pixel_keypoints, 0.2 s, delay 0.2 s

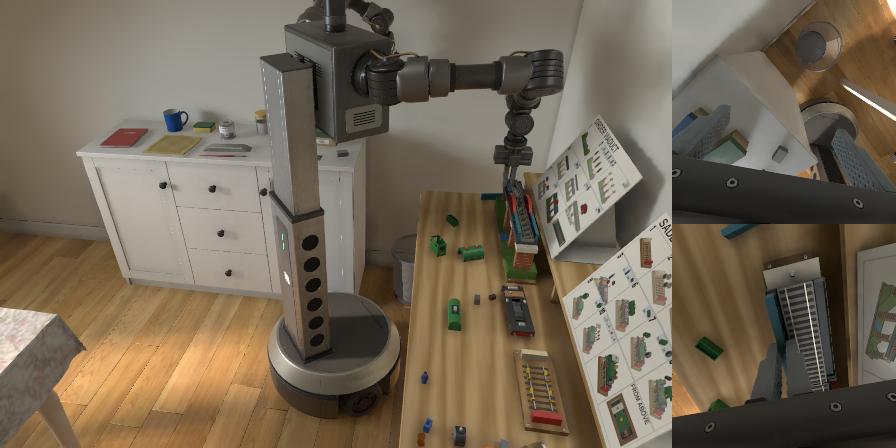R 564 -137 1589, 3 84 54, 98 7 -17, 7. L 199 -575 2089, 3 84 54, 45 47 -76, 110. Base. Camera 1716, -3 -84 -54

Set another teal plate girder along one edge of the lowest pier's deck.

R676386500663436500676438499 L545258500 B500500500
